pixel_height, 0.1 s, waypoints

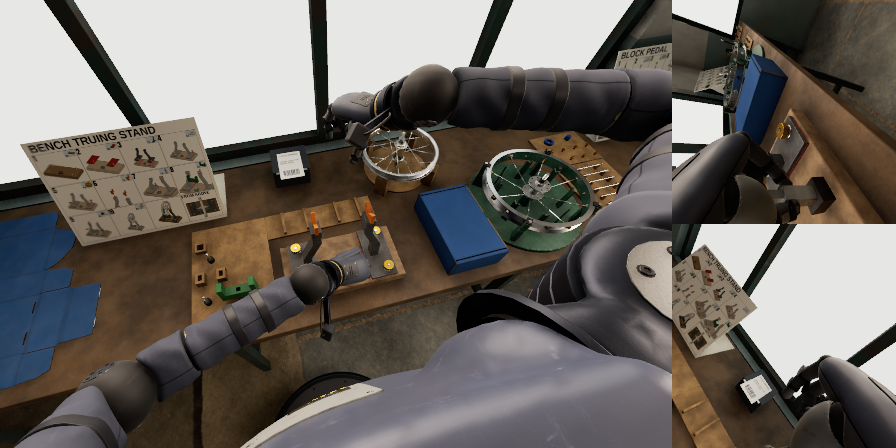R 10 396 441, -15 98 16, -65 -22 73, 35, tips 15 12 125, 15 81 125, 6 43 74, -10 40 66, -21 39 60. L 32 686 313, -13 86 50, -97 -1 -23, 2, tips 15 -34 124, 16 -58 126, 7 -45 62, -10 -43 56, -22 -42 51. Base. Head -27 57. Camera 775, 0 84 55, 100 0 0

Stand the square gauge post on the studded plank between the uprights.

R341145377499499500499t500500499i500500500m500500499r500500500l500500499 L346270082500500500498t507469486i507533484m500500500r500500500l501501501 B500500500 E501500
